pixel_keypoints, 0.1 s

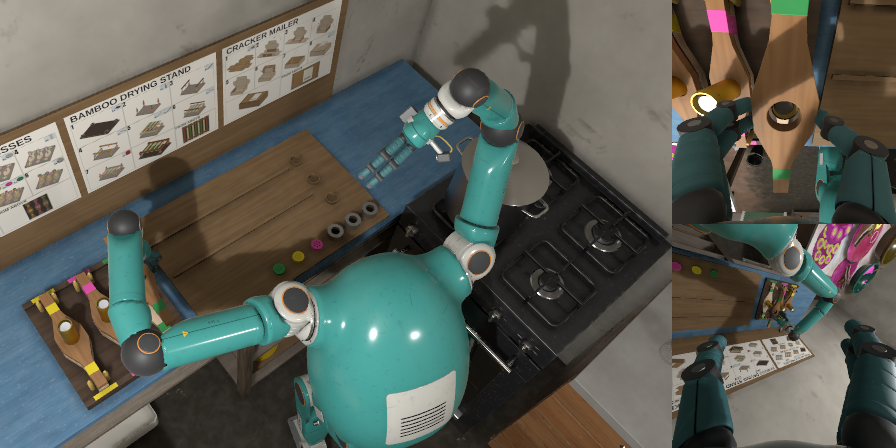R 79 -116 1247, -71 57 42, -22 38 -90, 126, tips 0 -75 146, 12 74 147, -12 74 147. L -494 132 1571, -13 55 83, 77 -47 44, 64, tips 0 41 145, 12 -40 147, -12 -40 147. Base. Camera 1600, 13 -54 -83

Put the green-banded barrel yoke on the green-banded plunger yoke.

R585355500i500500500m500500500 L297544504316569502291591506t500482497i500516498m500516498 B500500500
